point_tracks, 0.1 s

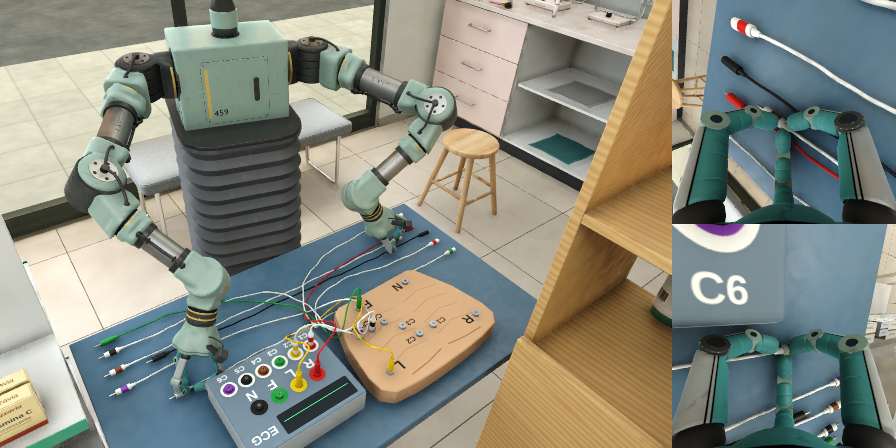R -301 341 1054, -19 97 14, -95 -15 -27, 15, tips 0 -15 132, 14 8 132, -13 8 132. L 163 50 1460, 44 52 73, 6 80 -60, 12, tips 0 13 133, 13 -8 133, -11 -8 132. Base. Camera 929, 4 -79 -61
0: (197.4, 334.4, 1.037)
1: (197.0, 390.0, 1.059)
2: (179.5, 388.9, 1.049)
3: (0.000, -0.015, 0.132)
4: (0.014, 0.008, 0.132)
5: (-0.013, 0.008, 0.132)
10: (376.4, 218.2, 1.372)
11: (393.0, 245.1, 1.450)
12: (391.6, 235.9, 1.470)
13: (0.000, 0.013, 0.133)
14: (0.013, -0.008, 0.133)
15: (-0.011, -0.008, 0.132)
base: (0.000, 0.000, 0.000)

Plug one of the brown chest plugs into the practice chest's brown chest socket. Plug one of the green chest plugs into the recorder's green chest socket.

0: (197.5, 335.2, 1.039)
1: (195.0, 390.6, 1.060)
2: (181.2, 389.7, 1.052)
3: (0.000, -0.011, 0.132)
4: (0.010, 0.006, 0.132)
5: (-0.009, 0.005, 0.132)
10: (376.5, 218.9, 1.374)
11: (393.1, 244.8, 1.455)
12: (391.9, 237.1, 1.471)
13: (0.000, 0.008, 0.133)
15: (-0.007, -0.005, 0.132)
